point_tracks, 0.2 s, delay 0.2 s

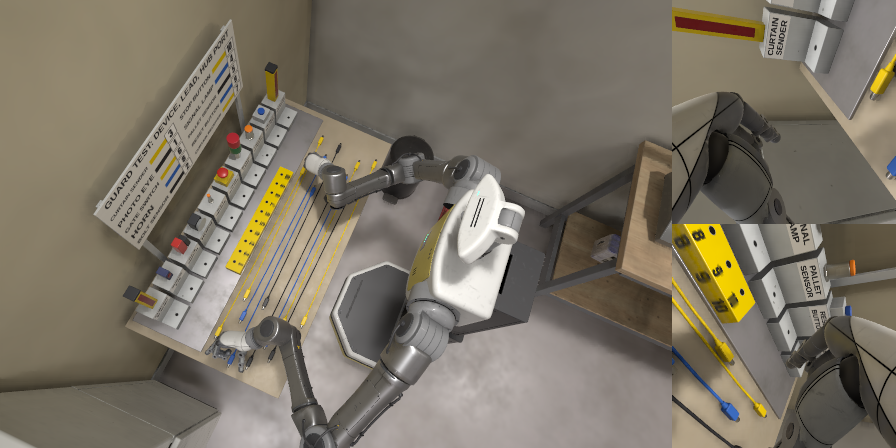R -59 -229 1601, 24 -24 94, -90 -42 12, 71, tips 9 -10 133, 17 108 136, 6 47 80, -11 43 72. L -353 429 1328, -38 82 43, 91 42 0, 73, tips 9 10 133, 16 -110 135, 6 -47 80, -11 -43 72. Base. Camera 1580, 10 -33 -94
0: (310.5, 166.7, 1.488)
1: (330.4, 167.9, 1.596)
2: (309.1, 158.3, 1.607)
3: (0.009, -0.010, 0.133)
4: (0.017, 0.108, 0.136)
5: (0.006, 0.047, 0.080)
6: (-0.011, 0.043, 0.072)
10: (234.2, 331.3, 1.277)
11: (237.1, 364.3, 1.328)
12: (210.6, 352.0, 1.329)
13: (0.009, 0.010, 0.133)
14: (0.016, -0.110, 0.135)
15: (0.006, -0.047, 0.080)
16: (-0.011, -0.043, 0.072)
base: (0.000, 0.000, 0.000)

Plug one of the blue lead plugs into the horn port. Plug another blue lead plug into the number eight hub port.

0: (306.0, 184.7, 1.461)
1: (323.8, 179.1, 1.571)
2: (301.0, 170.5, 1.570)
4: (0.017, 0.112, 0.134)
5: (0.007, 0.047, 0.081)
6: (-0.010, 0.044, 0.072)
10: (234.3, 331.3, 1.277)
11: (237.2, 364.2, 1.328)
12: (210.7, 352.0, 1.329)
14: (0.016, -0.112, 0.135)
15: (0.007, -0.047, 0.080)
16: (-0.010, -0.044, 0.072)
